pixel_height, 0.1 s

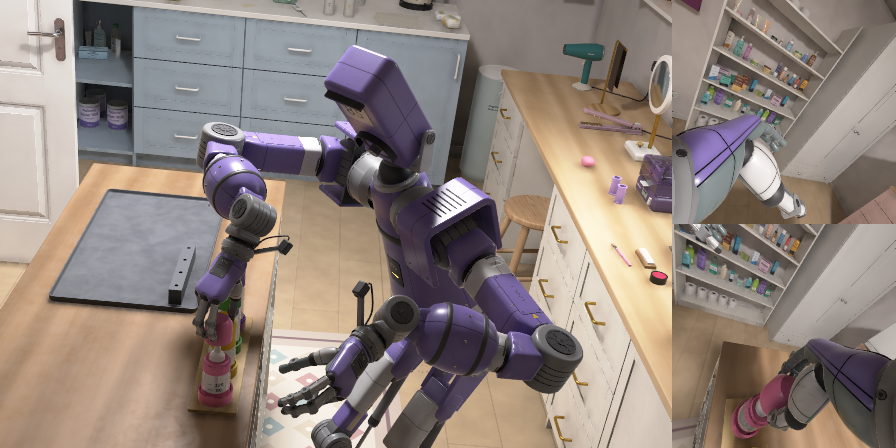R -125 974 1422, 0 100 0, -55 0 -84, 47, tips 15 15 124, 24 76 125, 6 77 125, -10 43 55. L 11 898 1160, -90 42 -6, -7 -1 100, 80, tips 15 0 125, 23 -94 126, 7 -94 125, -10 -40 66. Base. Camera 1155, 5 46 89, 99 -10 0

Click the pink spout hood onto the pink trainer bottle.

R219329174500500500485t502522496i498488498m500489497r500499500 L286385257500500500501t500500500i500500500m500499500r500500500 B500500500
